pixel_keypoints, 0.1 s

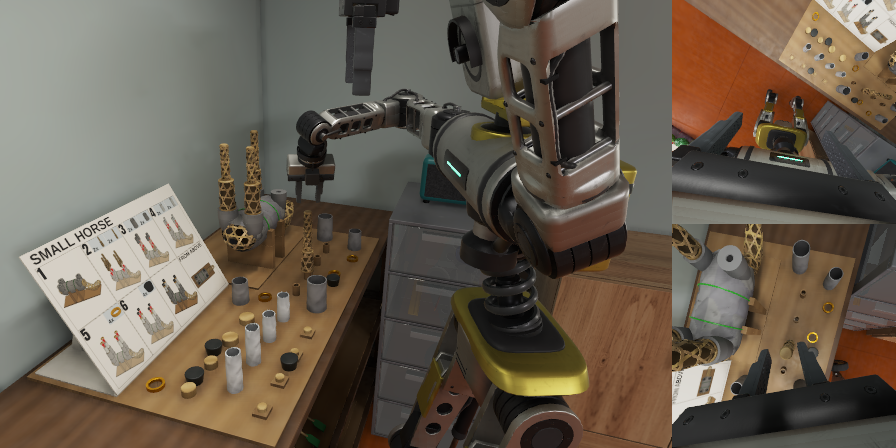R -70 -68 1180, -10 70 71, 98 -4 18, 37. L 27 -186 596, -3 92 40, -5 -40 91, 110. Base. Camera 648, 3 -92 -40

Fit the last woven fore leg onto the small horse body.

R474405501460461501483460501 B500500500
